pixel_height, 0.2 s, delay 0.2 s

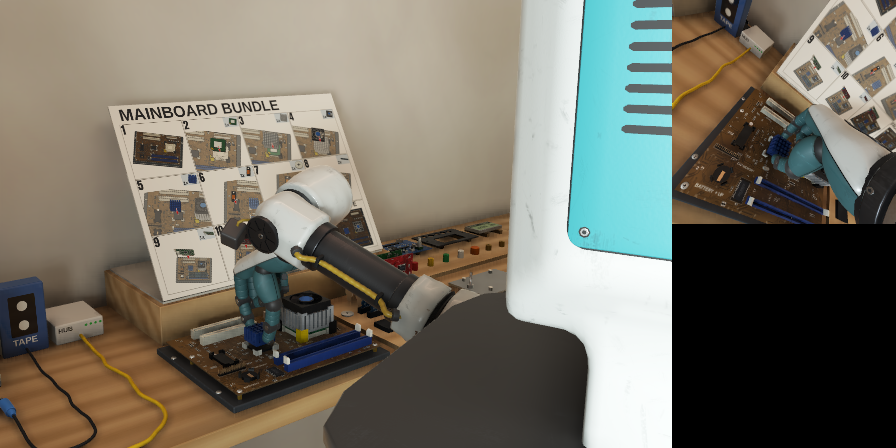R -100 385 899, 0 100 1, -63 -1 78, 14, tips 15 26 124, 15 66 125, 7 45 62, -10 43 56, -22 41 51. Base. Camera 432, 0 26 97, 100 -1 0

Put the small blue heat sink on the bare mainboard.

R259330043500500500486t502515496i502486496m500500500r500500500l501499501 B500500500
